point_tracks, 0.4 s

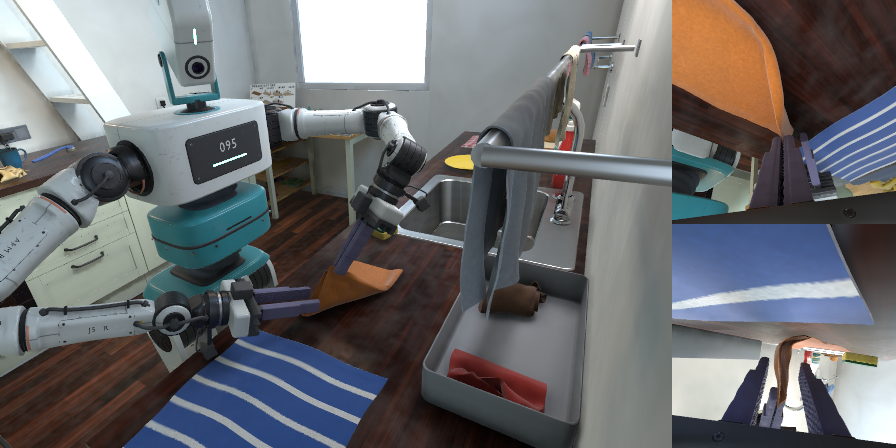R -57 154 801, 89 0 46, -43 -37 82, 39. L 9 89 804, -49 85 21, 32 40 -86, 2. Base. Camera 1444, -6 -90 -44
0: (249.6, 304.1, 0.745)
1: (312.9, 306.2, 0.777)
2: (302.3, 290.9, 0.825)
10: (368.9, 216.7, 0.779)
11: (341.1, 268.9, 0.794)
12: (337.5, 263.6, 0.813)
base: (0.000, 0.000, 0.000)

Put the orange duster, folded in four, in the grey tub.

0: (262.6, 303.0, 0.757)
1: (324.5, 305.1, 0.788)
2: (313.3, 290.1, 0.836)
10: (368.9, 216.7, 0.779)
11: (341.0, 268.7, 0.795)
12: (337.6, 263.7, 0.813)
